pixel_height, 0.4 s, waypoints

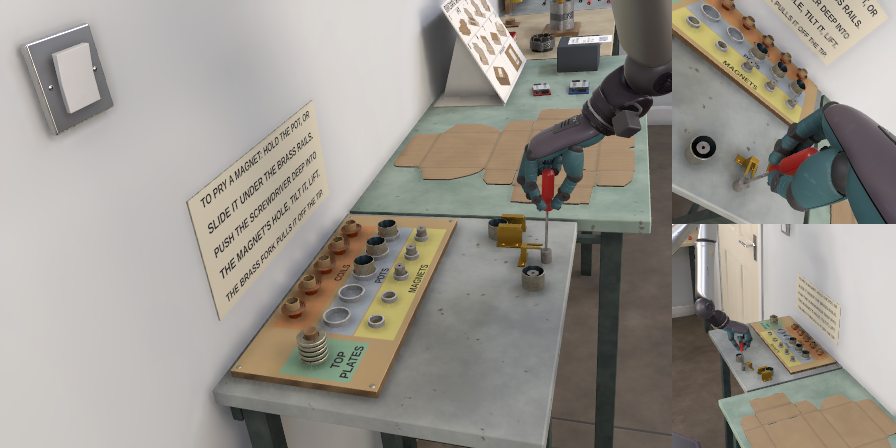R 250 457 903, -7 99 10, -93 -10 36, 6, tips 16 36 124, 23 55 125, 5 59 125, -10 40 64, -21 39 57. Base. Camera 554, -7 44 89, 99 15 0

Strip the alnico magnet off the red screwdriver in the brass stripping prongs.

R542196102500500500494t500514495i498492497m500491496r500500495l501501497 B500500500
